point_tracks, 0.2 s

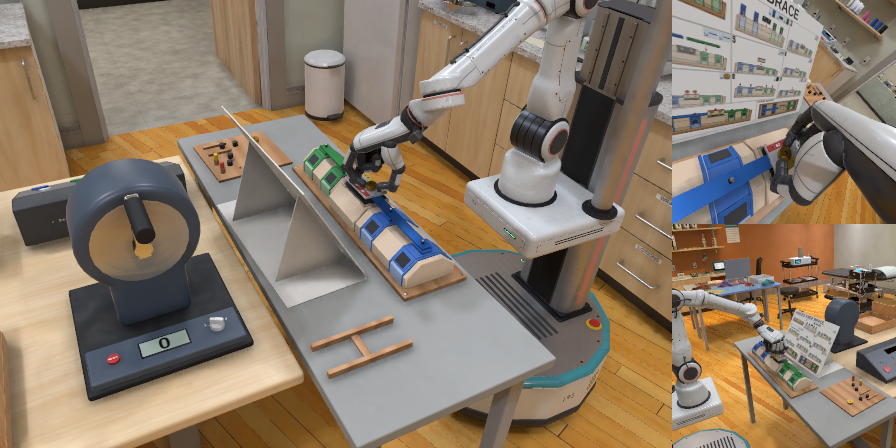R 84 -83 1367, -2 82 57, -91 -25 33, 11, tips 24 43 154, 25 88 157, 9 64 89, -14 61 79, -31 59 72. Base. Camera 825, 2 -81 -59
0: (373.4, 142.7, 1.299)
1: (376.4, 189.8, 1.362)
2: (364.2, 186.7, 1.372)
3: (0.024, 0.043, 0.154)
4: (0.025, 0.088, 0.157)
5: (0.009, 0.064, 0.089)
6: (-0.014, 0.061, 0.079)
7: (-0.031, 0.059, 0.072)
base: (0.000, 0.000, 0.000)

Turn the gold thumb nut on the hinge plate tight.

0: (373.4, 142.8, 1.299)
1: (377.7, 190.2, 1.361)
2: (362.9, 186.5, 1.373)
3: (0.024, 0.039, 0.154)
4: (0.024, 0.095, 0.156)
5: (0.009, 0.063, 0.097)
6: (-0.014, 0.057, 0.083)
7: (-0.030, 0.057, 0.077)
